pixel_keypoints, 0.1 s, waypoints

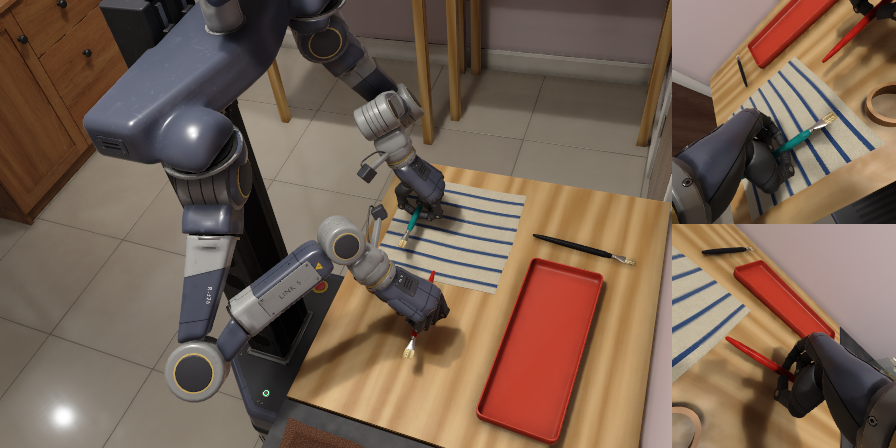R 151 169 1164, 16 66 73, 93 16 -34, 1, tips 17 35 106, 18 57 108, 6 45 64, -10 42 57, -22 41 52. L 165 -17 1334, -2 61 80, -90 -37 25, 1, tips 18 -35 106, 18 -57 108, 6 -45 64, -10 -43 57, -22 -41 52. Base. Camera 1027, -16 -66 -73

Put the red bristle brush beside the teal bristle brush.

R579579500580638499588641501t501503499i500496499m500500501r500500500l501499501 L583447520573500518580504519t500498498i500504498r500500500l501501501 B500500500
